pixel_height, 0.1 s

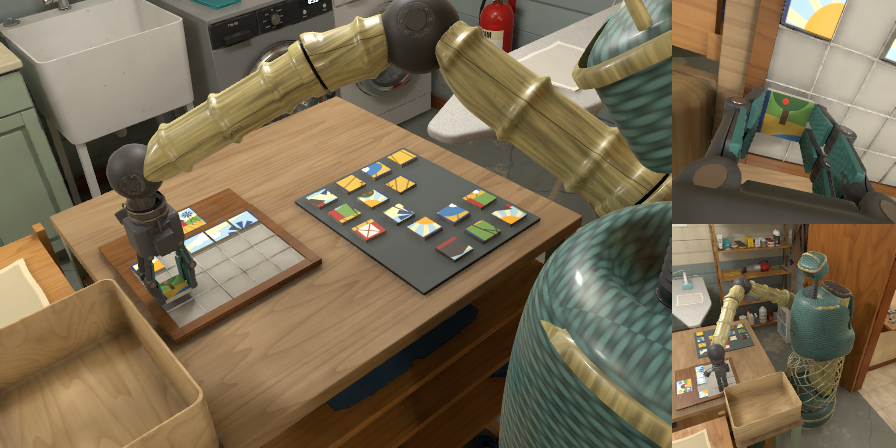R -355 742 862, 1 100 0, 79 0 62, 50. Base. Camera 794, -5 59 80, 100 8 0

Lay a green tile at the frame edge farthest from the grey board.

R168283050500500501496 B500500500
